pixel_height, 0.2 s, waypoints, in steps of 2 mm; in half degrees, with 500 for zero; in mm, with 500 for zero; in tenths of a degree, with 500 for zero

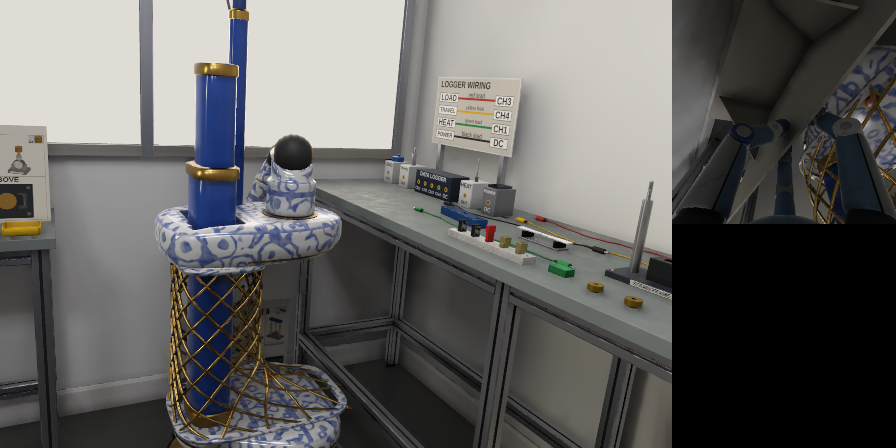R -318 768 1823, 0 100 -1, 44 -1 -90, 17, tips 0 0 143, 21 14 147, -21 14 147. Base. Camera 1190, 2 23 97, 100 -7 0

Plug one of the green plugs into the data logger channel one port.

R229318193500500500501t500514490i498489497m502490497 B500500500
